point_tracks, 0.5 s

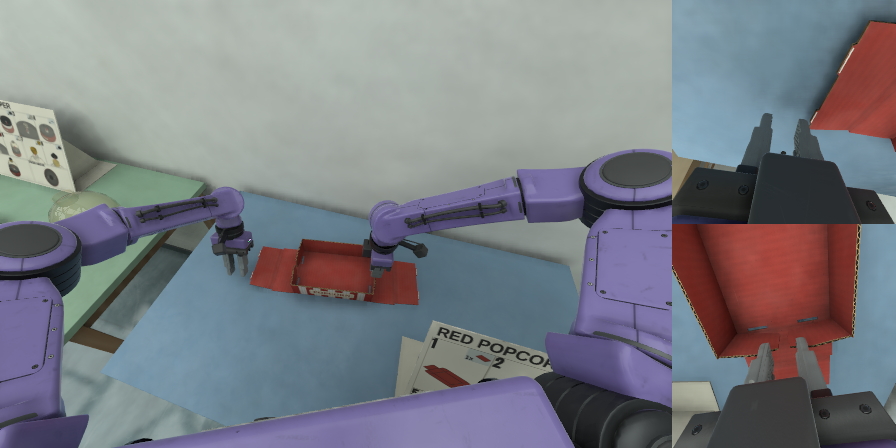R 113 122 687, 0 61 79, 11 -79 61, 29. L -286 134 715, -5 88 47, 99 9 -7, 28. Base. Head -8 52. Camera 687, 0 -62 -79
0: (382.0, 243.2, 0.592)
1: (375.5, 274.7, 0.672)
2: (375.7, 259.0, 0.702)
10: (230.4, 233.5, 0.659)
11: (244.7, 269.9, 0.714)
12: (228.6, 268.1, 0.717)
base: (0.000, 0.000, 0.000)
head: (-0.140, 0.908)

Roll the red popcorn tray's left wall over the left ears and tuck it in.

0: (381.1, 245.8, 0.604)
1: (374.8, 275.8, 0.685)
2: (375.0, 261.9, 0.712)
10: (230.5, 233.3, 0.660)
11: (244.7, 269.7, 0.715)
12: (228.7, 267.9, 0.718)
head: (-0.138, 0.907)
